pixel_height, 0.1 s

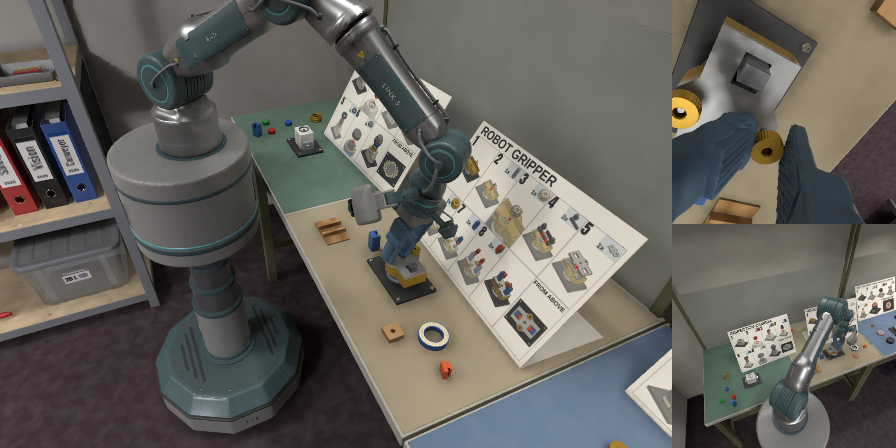R 110 620 659, -30 95 4, -78 -22 -59, 20. Base. Camera 706, 0 63 77, 100 0 0

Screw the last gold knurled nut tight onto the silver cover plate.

R389255080500500500496 B500500500
